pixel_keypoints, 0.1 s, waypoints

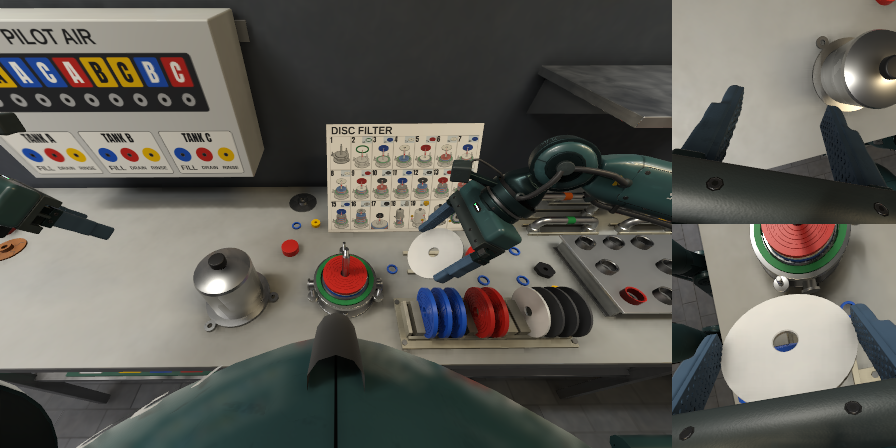R 174 46 438, -50 59 64, 0 -74 68, 97. L -398 1 396, 17 34 92, 91 31 -29, 61. Base. Head 0 47. Camera 560, 0 -68 -73

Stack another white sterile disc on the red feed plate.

R604494628542567560535498536 L143446502269511501238488501 B500500500 E497496
